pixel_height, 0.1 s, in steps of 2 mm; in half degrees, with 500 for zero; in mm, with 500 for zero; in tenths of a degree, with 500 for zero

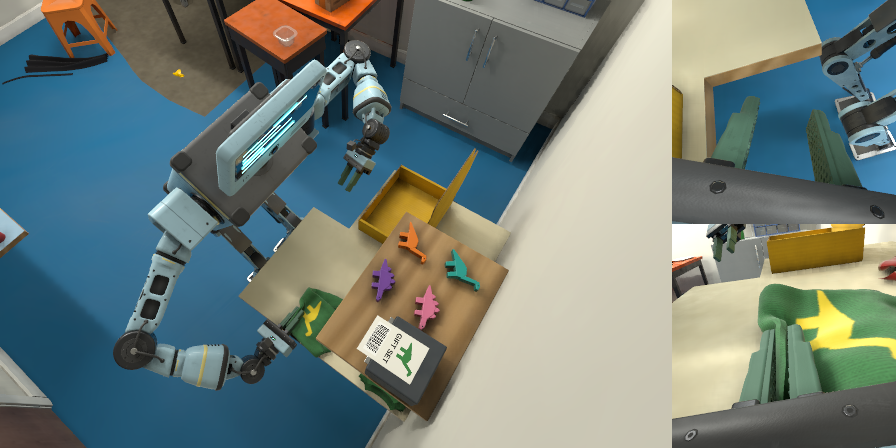R -154 1158 300, 62 2 78, 78 -11 -61, 8. L -5 1121 739, -51 60 -61, -52 35 78, 40. Base. Camera 1936, -3 89 46, 100 3 0

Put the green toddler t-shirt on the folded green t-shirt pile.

R297311390499500499497 L344184408 B500500500
